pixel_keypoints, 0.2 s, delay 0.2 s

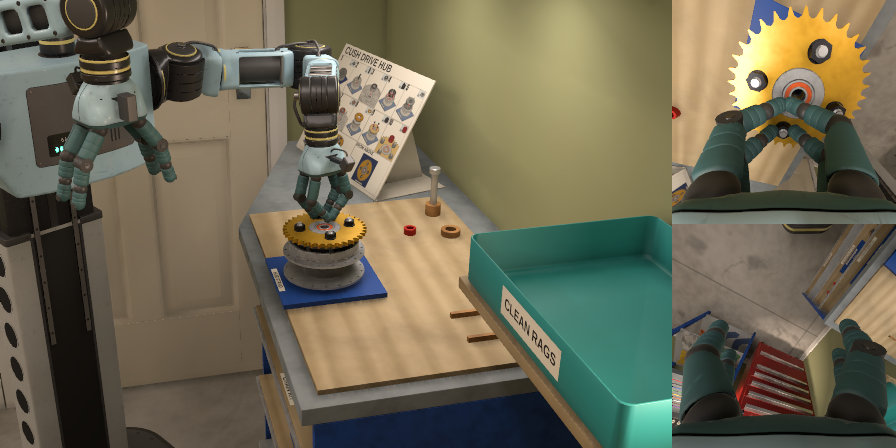R -278 -54 1123, 0 91 41, 72 -28 63, 112, tips 19 -66 131, 19 66 131, -19 66 131, -19 -66 131. L -21 -20 1623, 4 93 36, -83 23 -51, 0, tips 19 6 128, 19 -4 127, -19 -14 130, -19 13 130. Base. Camera 785, 0 -91 -41

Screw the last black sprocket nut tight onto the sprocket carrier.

R273298500 L484390500481485501491483499t500498498i500505496m500518492r500483492 B500500500
